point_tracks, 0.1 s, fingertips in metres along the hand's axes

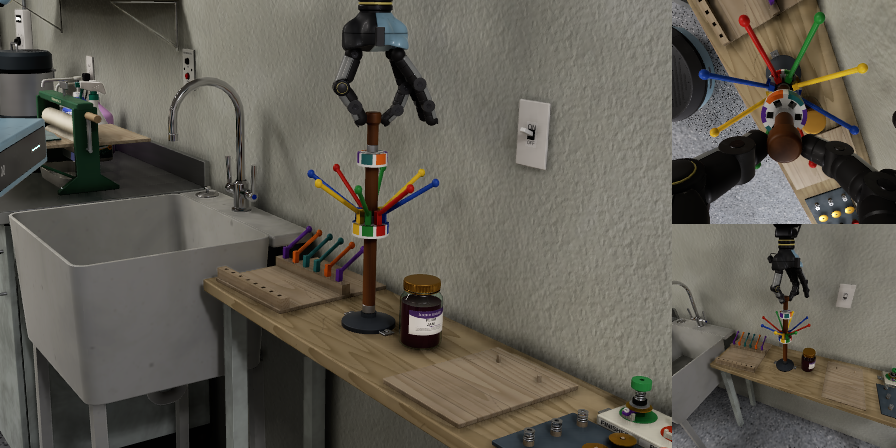R 66 -195 1596, -1 97 24, 99 -2 10, 22, tips 0 -23 176, 30 98 175, 0 22 177, -30 98 175. Camera 612, 1 -97 -25
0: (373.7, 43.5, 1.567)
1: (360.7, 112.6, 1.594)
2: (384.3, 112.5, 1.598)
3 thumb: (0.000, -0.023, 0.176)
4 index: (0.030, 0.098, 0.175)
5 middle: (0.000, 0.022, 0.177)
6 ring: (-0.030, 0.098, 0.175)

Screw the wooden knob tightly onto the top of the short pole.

0: (373.3, 43.4, 1.570)
1: (365.0, 112.1, 1.603)
2: (380.0, 112.7, 1.595)
3 thumb: (0.000, -0.011, 0.171)
4 index: (0.030, 0.097, 0.176)
5 middle: (0.000, 0.005, 0.171)
6 ring: (-0.030, 0.095, 0.176)
